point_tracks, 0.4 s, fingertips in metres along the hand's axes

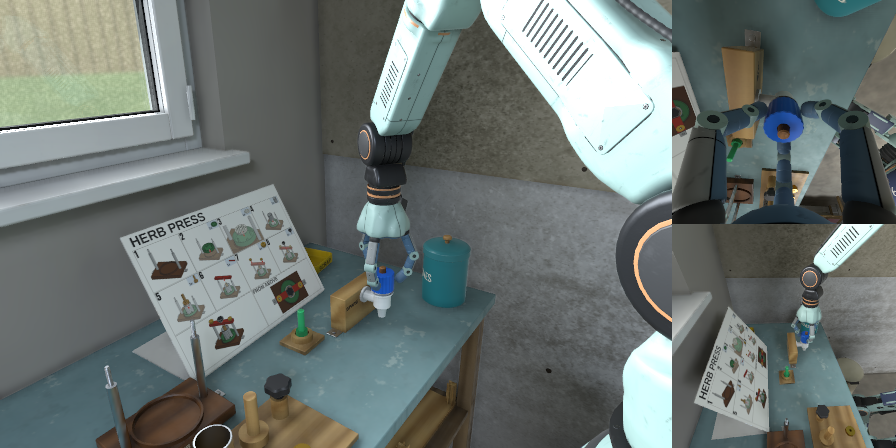R 89 98 842, 3 94 34, 52 28 -80, 45, tips 0 -30 146, 26 15 146, -27 15 146. Base. Camera 495, -2 -94 -35
0: (382.6, 215.0, 0.801)
1: (371.8, 268.7, 0.868)
2: (392.7, 281.5, 0.816)
3 thumb: (0.000, -0.030, 0.146)
4 index: (0.026, 0.015, 0.146)
5 middle: (-0.027, 0.015, 0.146)
base: (0.000, 0.000, 0.000)

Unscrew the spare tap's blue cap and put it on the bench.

0: (382.4, 215.0, 0.801)
1: (375.1, 270.8, 0.859)
2: (388.8, 279.2, 0.825)
3 thumb: (0.000, -0.008, 0.137)
4 index: (-0.001, 0.000, 0.134)
5 middle: (0.000, 0.000, 0.133)
